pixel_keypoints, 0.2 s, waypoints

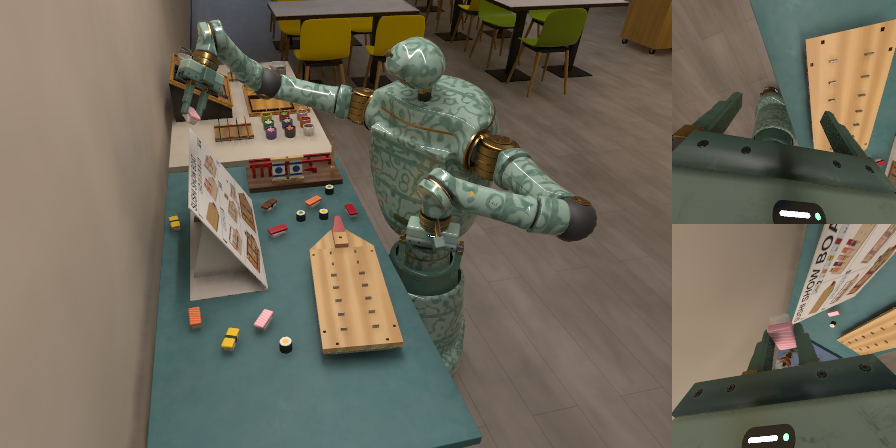R -373 -289 1286, -23 97 -9, 66 22 72, 28. L 212 100 1151, -1 82 57, -96 -17 23, 110. Base. Camera 1713, 1 -82 -57

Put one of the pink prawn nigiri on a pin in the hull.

R376273471362337469375345468 L596500500 B500500500
